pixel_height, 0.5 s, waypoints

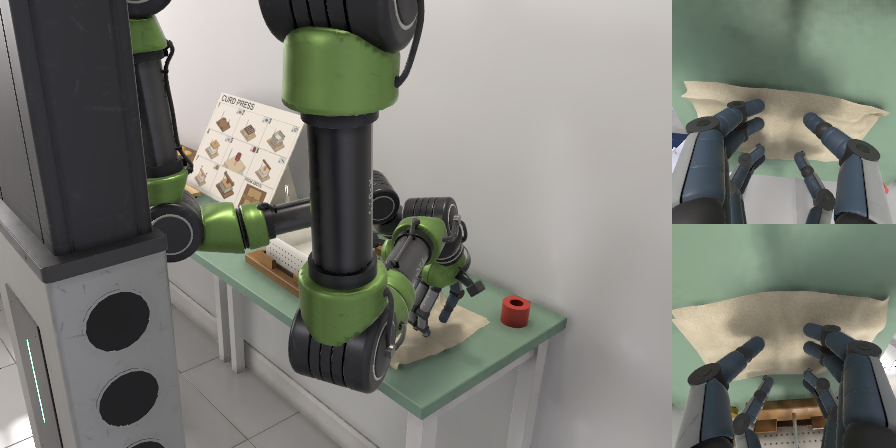R 184 595 964, -10 99 8, -76 -3 -65, 42, tips 0 -30 145, 12 29 147, -12 29 147. L 136 594 1021, 5 99 -12, 76 3 65, 42, tips 0 30 145, 12 -29 146, -12 -29 147. Base. Camera 631, 0 39 92, 100 -1 0

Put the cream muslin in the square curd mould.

R432328018500499500501t500500501i500501500m500500500 L402312018500499500501t500501500i500499501m500500501
